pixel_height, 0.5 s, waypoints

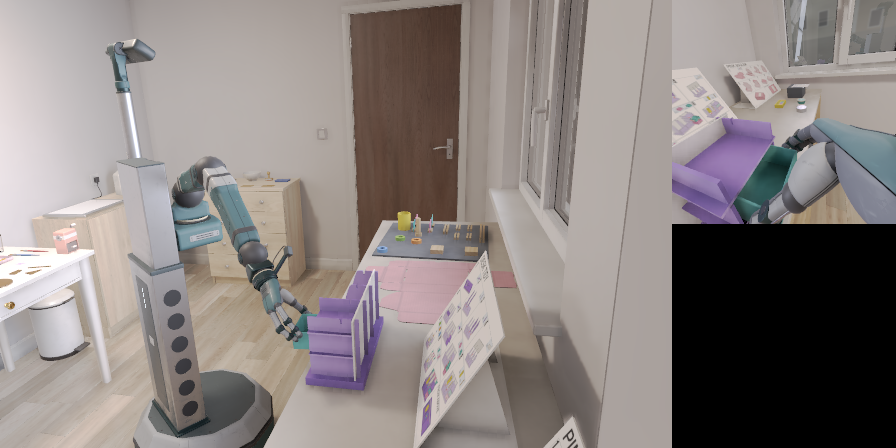R -111 543 1022, 71 69 -15, -22 1 -98, 87, tips 14 -8 124, 20 95 126, 4 94 126. Base. Camera 669, -1 28 96, 100 5 0

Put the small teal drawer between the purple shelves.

R305324124500499500485t500506501i500497501m500495500 B500500500
